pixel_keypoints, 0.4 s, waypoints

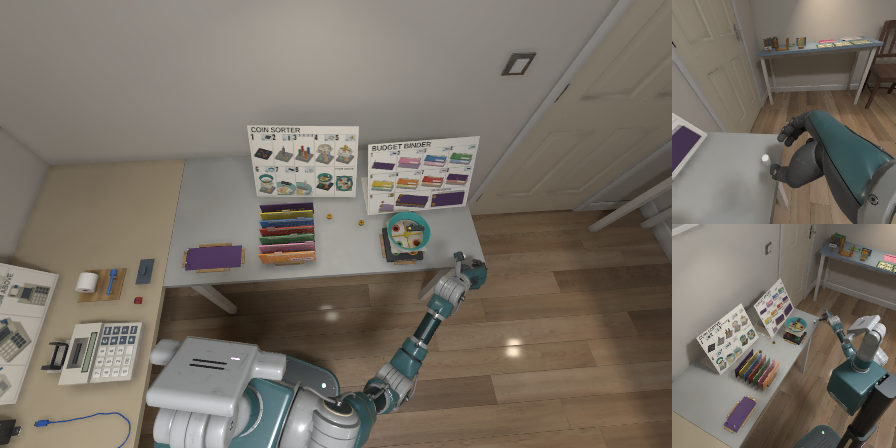R 461 137 1104, 10 -27 96, 99 7 -9, 36, tips 15 21 125, 23 72 125, 6 73 126, -10 40 66, -21 39 59. Base. Camera 1151, 1 -45 -89

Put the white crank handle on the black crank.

R631577571620552561632556559t500500500i500500501m500500501r500500500l500501500 B500500500
